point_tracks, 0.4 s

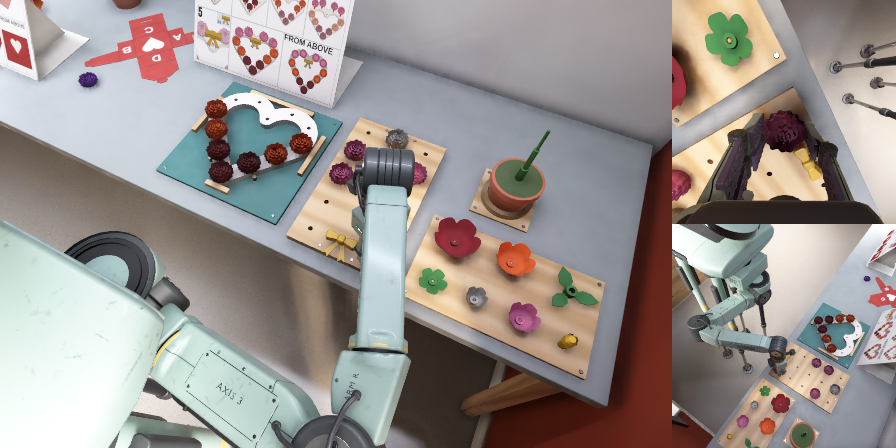R 75 47 794, 1 48 88, -84 48 -25, 49. Base. Camera 1590, -1 -49 -87
0: (379.2, 216.2, 0.689)
1: (388.8, 238.5, 0.802)
2: (359.4, 256.3, 0.785)
base: (0.000, 0.000, 0.000)

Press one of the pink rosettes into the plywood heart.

0: (366.4, 174.5, 0.673)
1: (376.7, 204.0, 0.786)
2: (349.0, 219.9, 0.770)
